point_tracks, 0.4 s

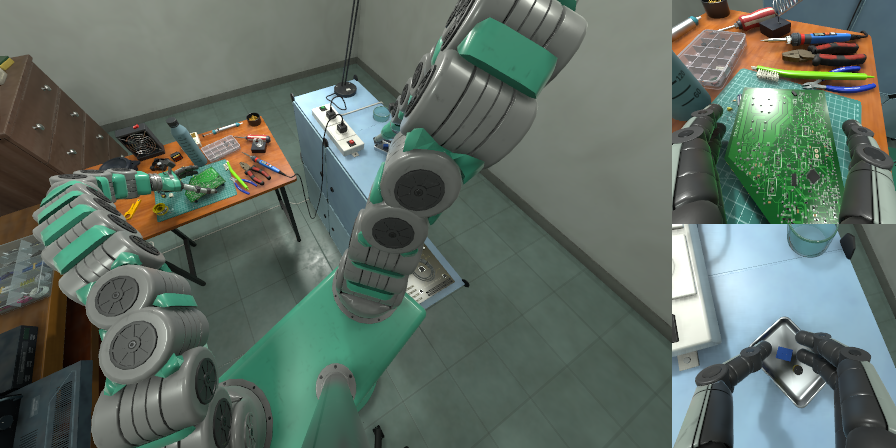R 193 -320 857, -5 -5 100, 97 -26 4, 26, tips 0 -22 146, 12 20 146, -12 21 146. L -529 -174 894, 57 -20 79, 70 63 -35, 126, tips 0 75 145, 12 -74 146, -12 -74 147. Camera 1474, 0 -50 -87
0: (395.4, 127.7, 0.737)
1: (379.6, 140.9, 0.856)
2: (391.1, 137.9, 0.858)
3: (0.000, -0.022, 0.146)
4: (0.012, 0.020, 0.146)
5: (-0.012, 0.021, 0.146)
10: (167.2, 180.8, 0.798)
11: (211.6, 189.8, 0.868)
12: (193.6, 169.3, 0.919)
13: (0.000, 0.075, 0.145)
14: (0.012, -0.074, 0.146)
15: (-0.012, -0.074, 0.147)

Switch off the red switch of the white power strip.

0: (390.3, 113.1, 0.688)
1: (373.8, 129.2, 0.806)
2: (386.1, 126.5, 0.809)
3: (0.000, -0.022, 0.145)
4: (0.012, 0.021, 0.146)
5: (-0.012, 0.022, 0.146)
10: (150.6, 178.3, 0.735)
11: (200.0, 188.3, 0.805)
12: (181.3, 166.3, 0.856)
15: (-0.012, -0.074, 0.146)
